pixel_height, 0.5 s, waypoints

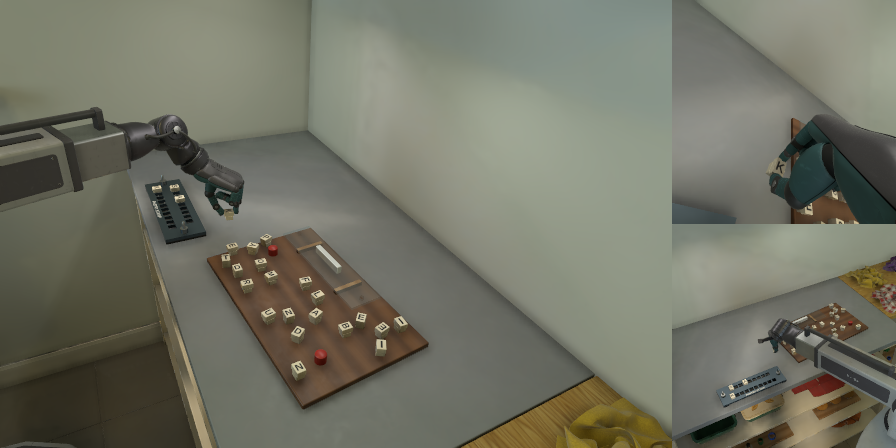R -217 580 940, 2 100 -2, 97 -1 24, 2, tips 15 31 122, 16 64 122, 7 32 70, -8 28 64, -17 31 56. Base. Camera 654, 3 54 84, 100 -6 0

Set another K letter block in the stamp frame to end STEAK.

R187189069501478501498t501515495i502485496m500500501r500500499l500500501
